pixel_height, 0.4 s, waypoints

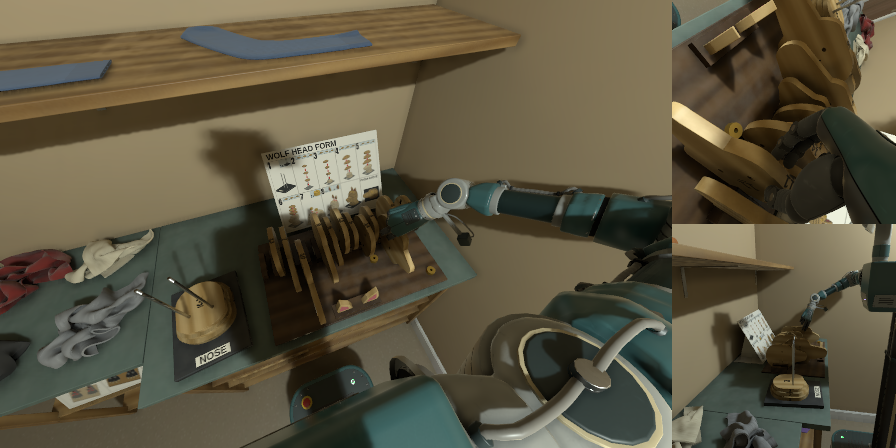R 181 567 392, -2 91 42, -93 14 -34, 25, tips 15 25 125, 24 65 126, 6 65 125, -10 42 58, -22 41 52. Base. Head -20 53. Camera 719, 0 80 60, 100 0 0

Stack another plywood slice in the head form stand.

R395228162500500500503t500501500i500504500m500503500r500498506l500499505 B500500500 E500500
